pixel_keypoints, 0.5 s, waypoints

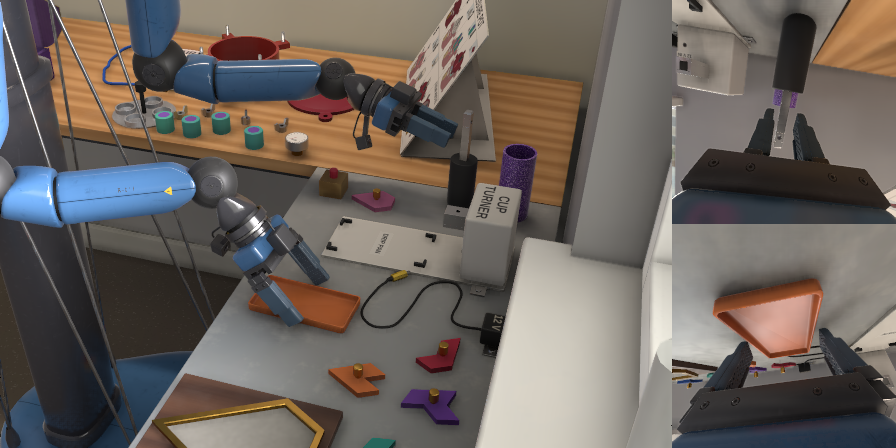R -46 109 1252, 60 76 24, 36 -53 77, 94. L 192 -159 1443, 87 46 -19, 43 -51 74, 29. Base. Camera 820, 0 -82 -57

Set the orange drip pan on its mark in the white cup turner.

R419517499456634505480578493 L548319500 B499500500
